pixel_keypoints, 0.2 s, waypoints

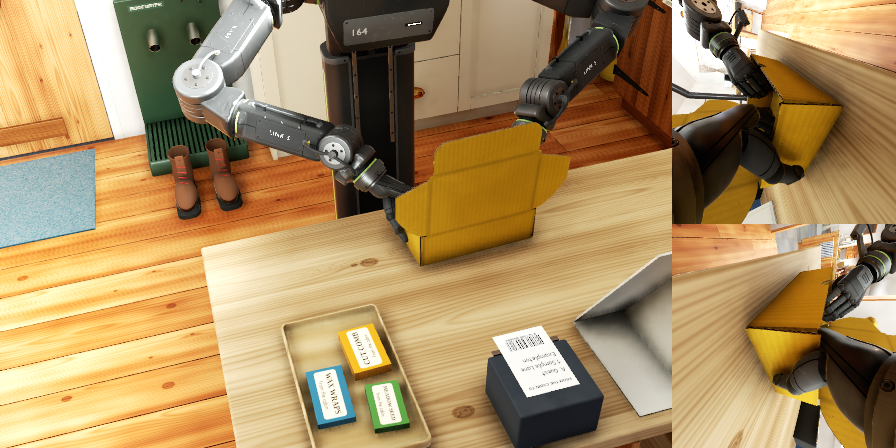R 131 22 1372, 17 98 -5, 97 -16 16, 5, tips 12 33 104, 17 50 104, 3 51 104, -11 51 102, -23 51 91. L 324 -39 1398, 22 97 6, 96 -23 16, 47, tips 13 -11 105, 17 -72 106, 3 -68 105, -10 -69 102, -23 -70 92. Base. Camera 896, -7 -78 -62

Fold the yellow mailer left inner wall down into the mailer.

R558425503565523502575521502t504520491i501495498m501498500r500498499l500499500 L664376498690466506660477506t500500500i501503500r500500500l500500499 B500500500
